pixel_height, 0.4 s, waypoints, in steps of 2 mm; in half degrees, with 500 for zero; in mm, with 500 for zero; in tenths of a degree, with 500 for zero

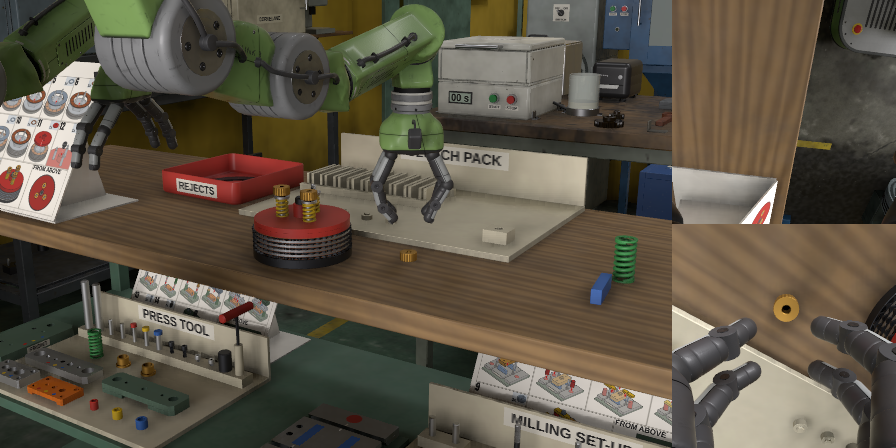R 105 331 1216, -1 100 -1, -100 -1 0, 37, tips 18 -26 147, 18 27 146, -18 26 146, -18 -26 147. L -338 265 1328, 0 100 0, -48 0 -88, 126, tips 18 91 135, 18 -91 136, -18 -90 136, -18 91 136. Base. Camera 1302, 0 28 96, 100 2 0

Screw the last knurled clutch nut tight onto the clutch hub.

R406246457501499499501t500499500i500501500m500500500r500500500 L126156518500500500499t500500500i500501500m500500500r500500500 B500500500
